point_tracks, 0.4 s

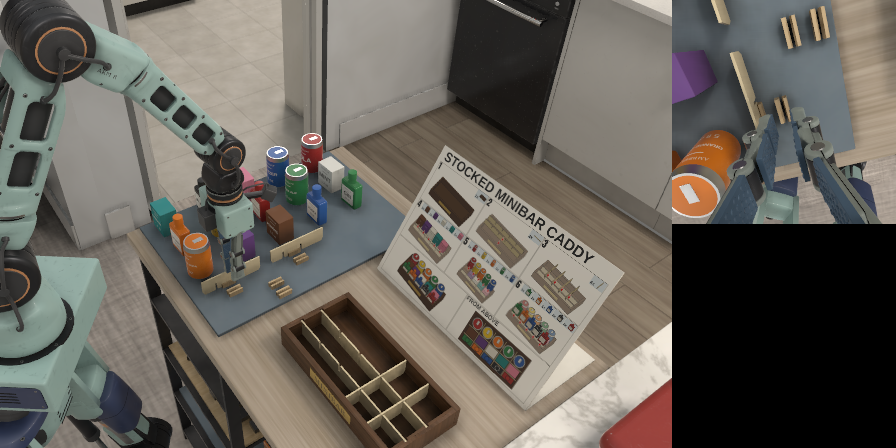R -200 83 1311, -2 74 67, 58 55 -60, 16. Base. Camera 1909, 2 -74 -67
0: (227.2, 219.8, 1.230)
1: (228.2, 260.2, 1.321)
2: (237.3, 271.0, 1.300)
base: (0.000, 0.000, 0.000)

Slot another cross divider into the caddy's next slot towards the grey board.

0: (216.6, 213.6, 1.248)
1: (218.0, 253.6, 1.339)
2: (226.8, 264.2, 1.318)
